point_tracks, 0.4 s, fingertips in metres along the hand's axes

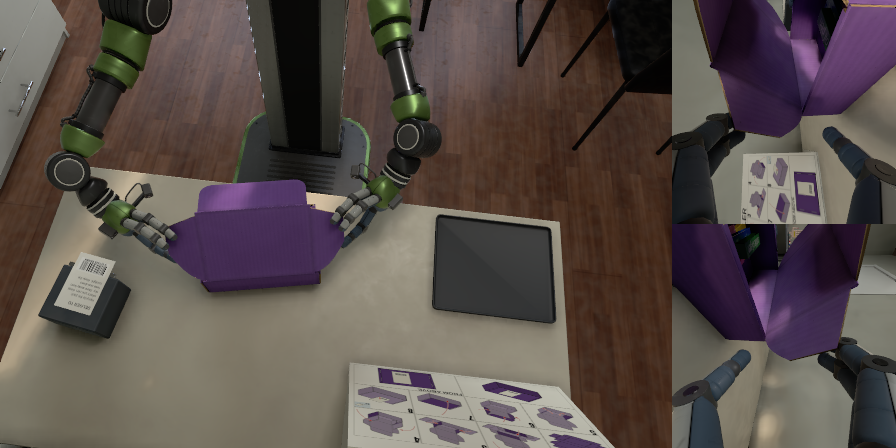R -327 48 970, 84 53 -11, 15 -42 -89, 74, tips 0 -46 146, 12 45 147, -12 45 147. L 16 15 992, -69 69 -22, 11 40 91, 85, tips 0 52 145, 12 -50 146, -12 -50 146. Base. Camera 1034, 2 -39 -92
0: (119.2, 215.3, 0.983)
1: (171.6, 256.1, 1.012)
2: (164.2, 237.9, 0.928)
3 thumb: (0.000, -0.046, 0.146)
4 index: (0.012, 0.045, 0.147)
5 middle: (-0.012, 0.045, 0.147)
10: (382.6, 190.0, 1.019)
11: (345.2, 240.4, 1.040)
12: (340.1, 220.0, 0.945)
13 thumb: (0.000, 0.052, 0.145)
14 index: (0.012, -0.050, 0.146)
15 middle: (-0.012, -0.050, 0.146)
base: (0.000, 0.000, 0.000)

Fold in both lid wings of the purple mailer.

0: (118.1, 215.1, 0.983)
1: (171.0, 257.3, 1.018)
2: (162.4, 236.2, 0.921)
3 thumb: (0.000, -0.054, 0.146)
4 index: (0.012, 0.053, 0.147)
5 middle: (-0.012, 0.053, 0.147)
10: (383.6, 189.8, 1.018)
11: (346.2, 240.5, 1.040)
12: (341.1, 219.6, 0.943)
13 thumb: (0.000, 0.054, 0.145)
14 index: (0.012, -0.052, 0.146)
15 middle: (-0.012, -0.052, 0.146)
